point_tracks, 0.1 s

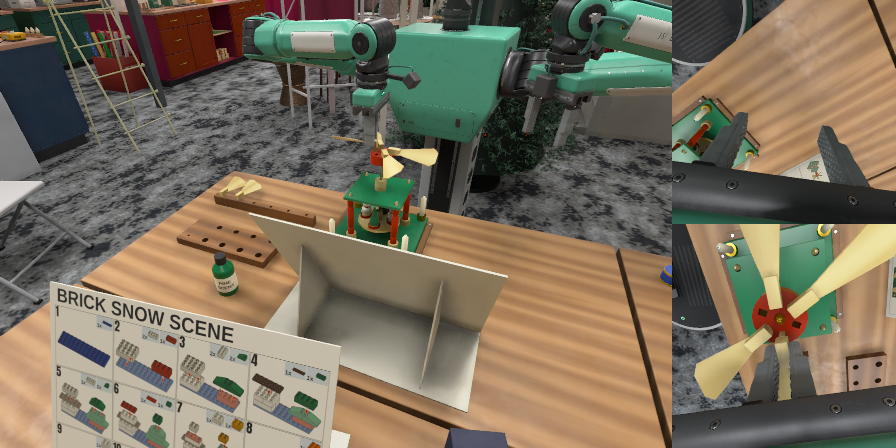R 81 -195 859, 4 80 60, -41 56 -72, 11. L 420 -184 754, 2 82 57, 36 53 -77, 70. Base. Camera 606, -3 -82 -57
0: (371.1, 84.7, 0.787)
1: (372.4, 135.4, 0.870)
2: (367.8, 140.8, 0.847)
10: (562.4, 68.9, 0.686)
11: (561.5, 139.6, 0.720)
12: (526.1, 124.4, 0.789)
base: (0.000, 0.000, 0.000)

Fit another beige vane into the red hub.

0: (371.1, 87.0, 0.789)
1: (371.4, 138.2, 0.868)
2: (368.5, 141.7, 0.854)
10: (562.4, 69.3, 0.685)
11: (561.6, 140.1, 0.719)
12: (526.1, 124.8, 0.789)
